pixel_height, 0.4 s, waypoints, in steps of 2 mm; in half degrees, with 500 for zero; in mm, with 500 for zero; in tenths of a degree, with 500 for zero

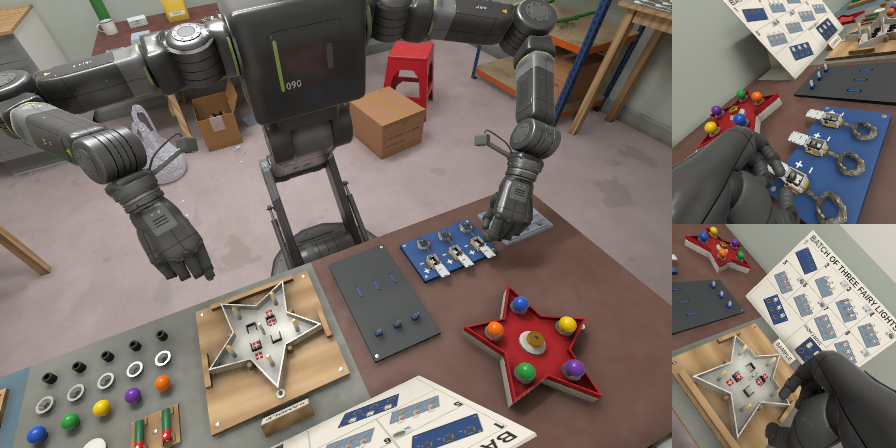R -271 468 344, 0 100 0, 67 0 -74, 17, tips 15 24 124, 15 69 125, 7 43 74, -10 40 66, -21 39 60. L 285 602 496, -27 96 -5, 24 12 96, 4, tips 17 -33 106, 18 -61 107, 7 -43 74, -10 -41 66, -22 -39 60. Base. Camera 1420, -6 74 67, 100 8 0

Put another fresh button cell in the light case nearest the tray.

R201266476500500500499t500500500i500500500m500500500r500500500l500500500 L507223405496551486500t500500500i500500500m500500500r500500500l500500500 B500500500
